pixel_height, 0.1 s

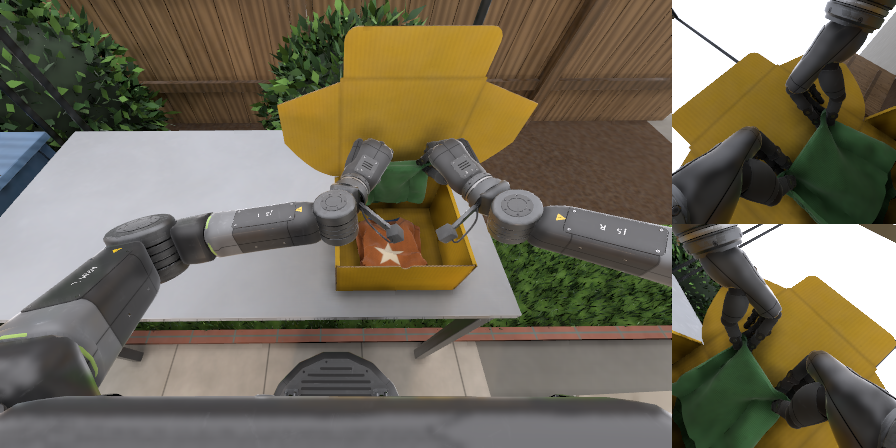R 196 412 448, -15 66 73, -47 -70 54, 2, tips 16 35 125, 23 52 126, 1 51 127, -13 47 122, -28 49 109. L 88 412 448, 13 66 74, -47 70 -54, 2, tips 16 -35 124, 22 -52 126, 3 -52 127, -13 -47 121, -28 -49 109. Base. Head 0 54. Camera 631, 0 82 57, 100 0 0

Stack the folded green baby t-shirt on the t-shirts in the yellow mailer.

R422167204508500500498t503536484i497479490m504487493r500500500 L374168203508500500498t503467485i496522489m502513493r500500500l500500500 B500500500 E500499
